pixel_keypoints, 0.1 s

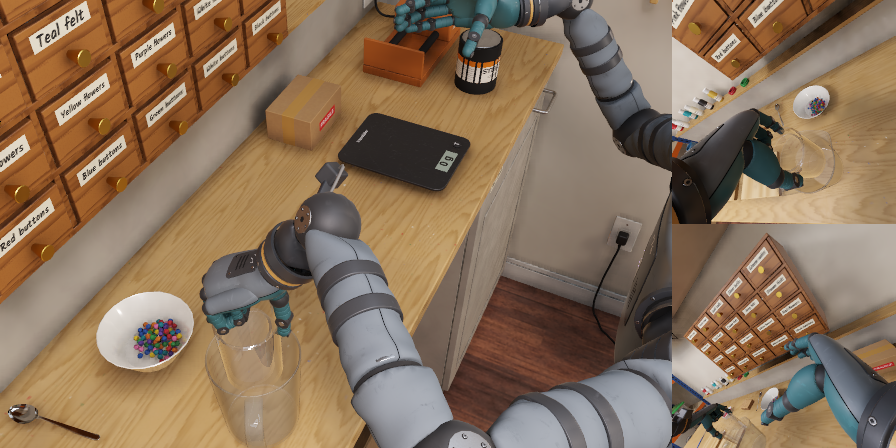R 139 -272 999, -66 65 -38, -75 -55 36, 96, tips 15 -12 123, 21 106 124, 4 106 125, -13 107 122, -28 104 102. L -104 114 837, 1 71 71, 98 14 -16, 50, tips 15 -3 126, 15 -91 127, 6 -45 63, -11 -43 56, -22 -42 51. Camera 883, -1 -71 -70

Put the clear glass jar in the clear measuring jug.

R646146500631239500565183500 L403564525435668524392656521t500484500i501515500m500500500r500500500l500500500
